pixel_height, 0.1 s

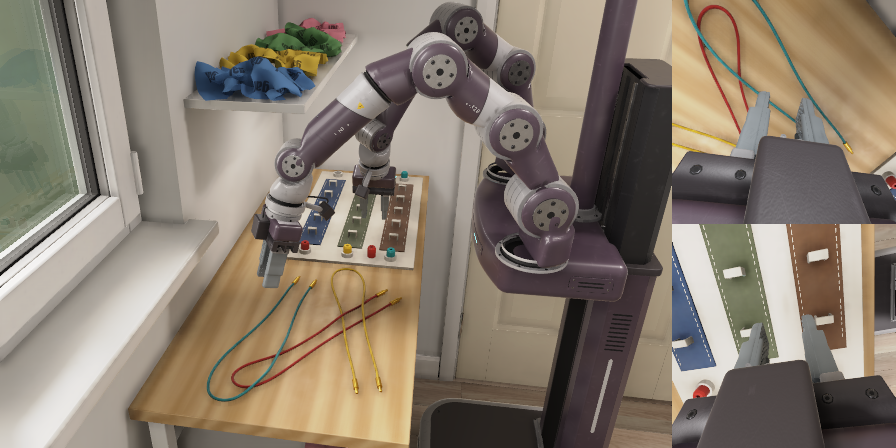R 92 631 1297, 5 96 28, 99 0 -17, 36. L -122 584 935, -25 97 -8, -35 -1 94, 29. Base. Camera 713, 0 46 89, 100 0 0

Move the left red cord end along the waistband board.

R372223075499500500500 L266277129499500499500 B500500500
